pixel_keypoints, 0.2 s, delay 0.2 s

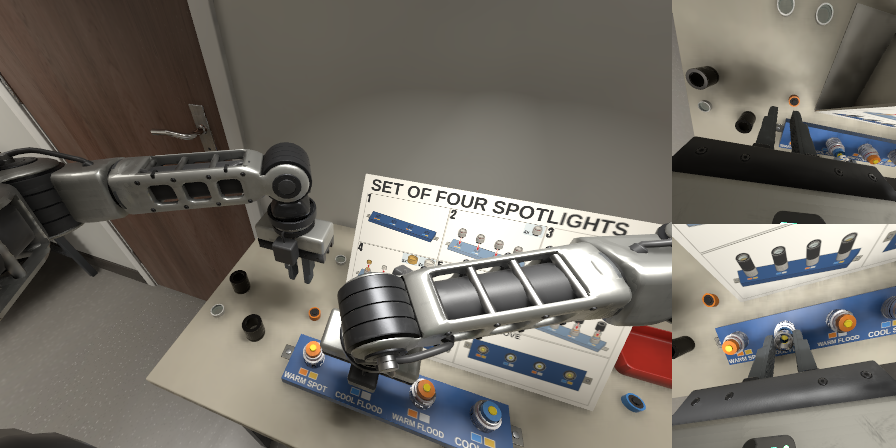R 48 204 402, 6 60 80, 94 22 -24, 25. L -63 89 488, 0 75 67, 95 21 -24, 19. Base. Camera 506, 0 -74 -67

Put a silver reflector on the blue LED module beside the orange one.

R533678523518700515543713519 L457498499 B500500500
